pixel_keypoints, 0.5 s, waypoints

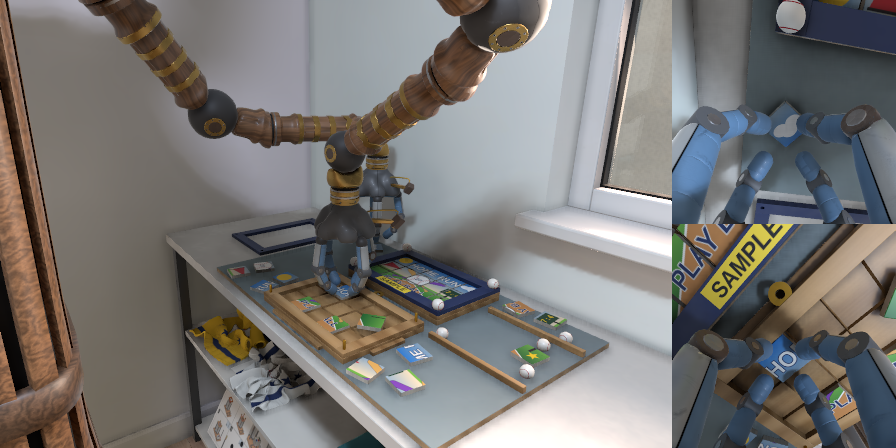R 17 126 1032, 0 95 31, -81 18 -55, 40, tips 0 -30 179, 30 0 179, 0 30 179, -30 0 179. L 106 23 1322, -1 95 31, -1 31 -95, 43, tips 0 32 179, 32 0 179, 0 -31 179, -32 0 179. Base. Camera 488, 0 -95 -31

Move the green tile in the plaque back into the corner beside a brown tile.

R511483467525562466497570470t500498500i502500500m500502500r498500500 L539448500538518497537504503t500499500i500500500m500500500r501500500 B500499500
